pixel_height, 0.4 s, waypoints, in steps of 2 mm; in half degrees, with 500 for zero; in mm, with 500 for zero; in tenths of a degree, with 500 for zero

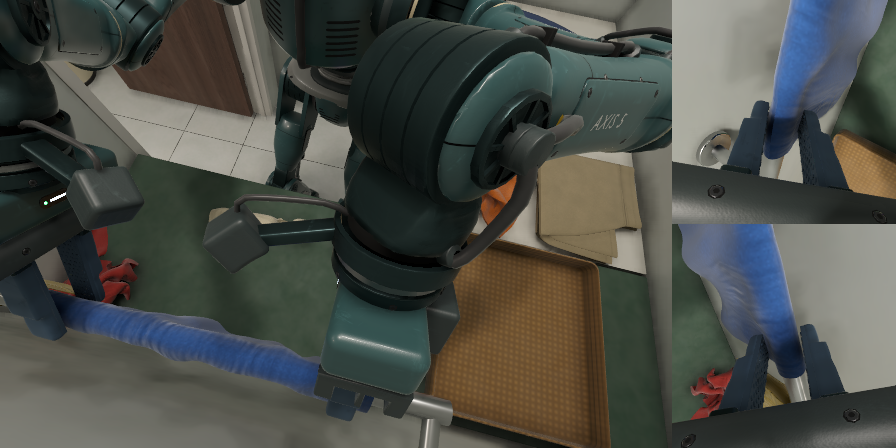R -205 267 27, -14 80 -58, -20 -60 -78, 27. L 20 270 -29, -13 81 -57, 20 58 79, 25. Base. Camera 1530, 4 93 36, 100 -5 0

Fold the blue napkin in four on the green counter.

R067305632501500500494 L345378630499500500494 B499500500
